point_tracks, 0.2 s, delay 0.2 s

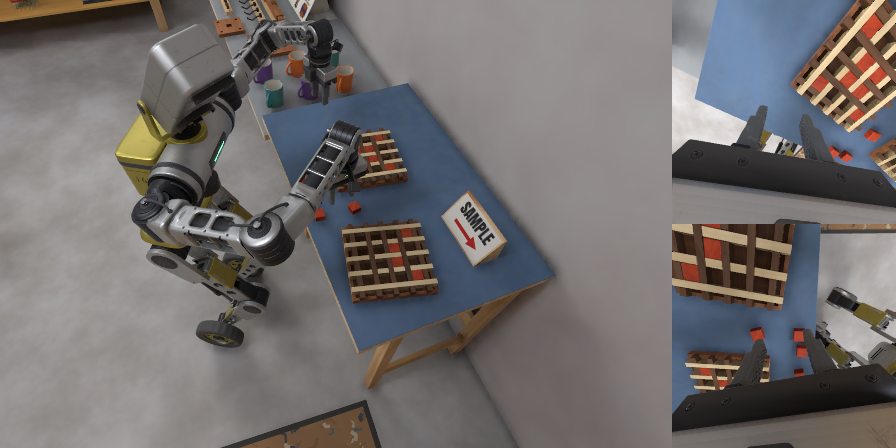R 13 -76 1027, -3 56 83, -87 40 -30, 50. L -51 -407 1231, -3 56 83, 61 67 -43, 44. Base. Camera 983, 3 -56 -83
0: (342.2, 163.5, 0.928)
1: (351.2, 189.6, 1.038)
2: (328.7, 199.5, 1.017)
10: (318.8, 61.2, 1.132)
11: (324.9, 100.7, 1.217)
12: (313.1, 90.1, 1.245)
base: (0.000, 0.000, 0.000)

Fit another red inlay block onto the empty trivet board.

0: (350.6, 167.1, 1.004)
1: (358.2, 191.1, 1.114)
2: (337.4, 200.3, 1.093)
